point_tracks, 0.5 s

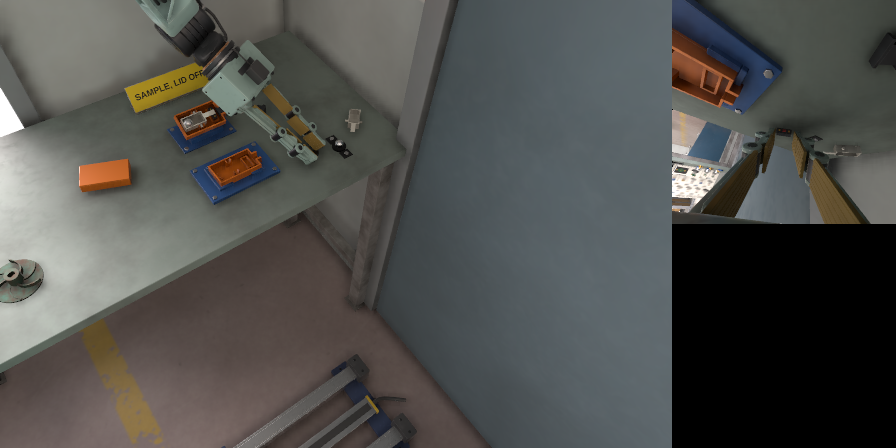R -58 -168 1114, 68 62 38, 36 -74 57, 34. Camera 835, 6 -58 -81
0: (267.7, 106.2, 1.068)
1: (303.3, 153.8, 1.099)
2: (313.0, 137.4, 1.130)

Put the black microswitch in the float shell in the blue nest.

0: (267.9, 107.2, 1.068)
1: (304.2, 153.3, 1.103)
2: (312.0, 140.1, 1.127)
